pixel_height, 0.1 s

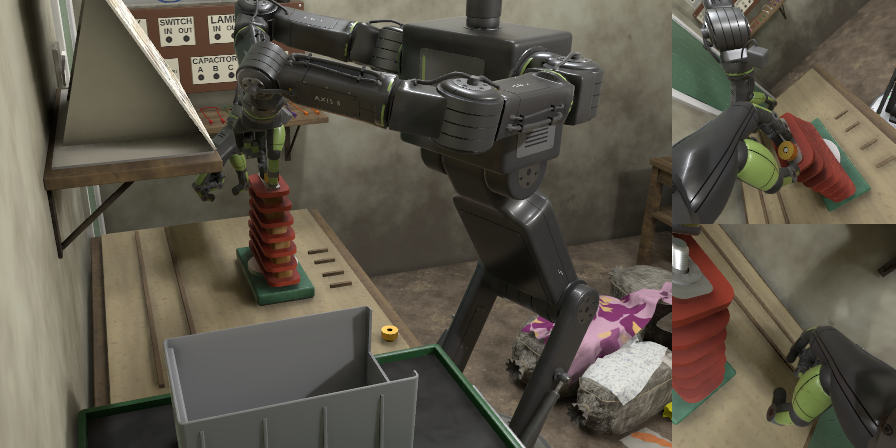R -219 512 1308, -1 100 0, -79 0 -61, 23, tips 17 20 106, 17 73 107, 6 44 74, -10 40 66, -22 39 59. L -113 413 1167, 1 100 -1, 22 -1 -97, 32, tips 15 -24 124, 24 -71 125, 6 -70 125, -10 -41 61, -22 -40 54. Base. Camera 630, 0 40 92, 100 1 0

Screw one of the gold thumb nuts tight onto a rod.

R223199119500500500501t500500500i500500500m500500499r500500500l501499499 L271173218500449501499t500500500i500501500m500500500r500502503l501501504 B500500500
